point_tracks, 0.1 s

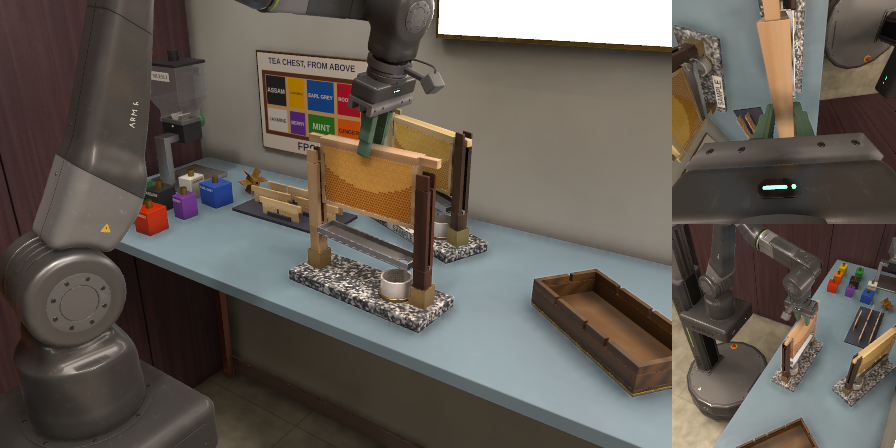R 58 -128 1011, -17 82 54, -65 32 -69, 25. Camera 563, -2 -92 -40
0: (385.2, 76.3, 0.946)
1: (378.1, 142.3, 1.026)
2: (361.4, 148.8, 0.995)

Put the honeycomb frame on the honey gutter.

0: (382.9, 80.1, 0.943)
1: (370.6, 148.0, 1.014)
2: (363.1, 150.8, 1.000)
